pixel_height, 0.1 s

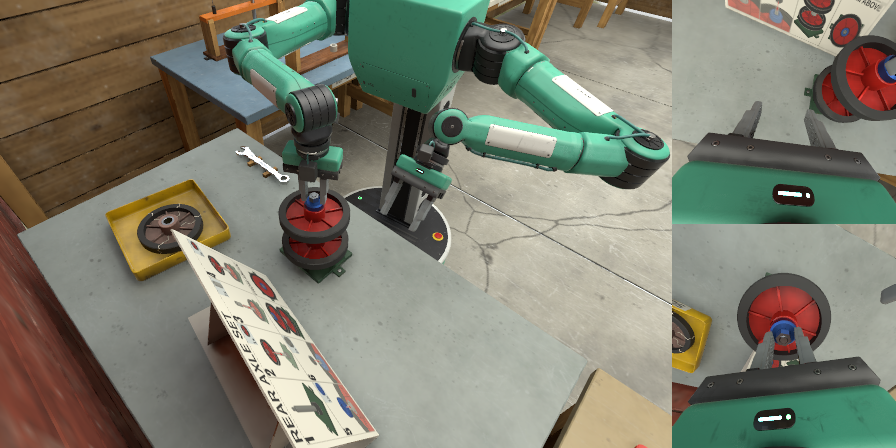R -38 566 609, 0 100 0, 97 0 -22, 30. L 147 595 577, -41 79 -46, -75 0 66, 64. Base. Camera 764, 1 73 68, 100 -2 0

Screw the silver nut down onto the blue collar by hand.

R313195198500484500500 L399216169 B500500500
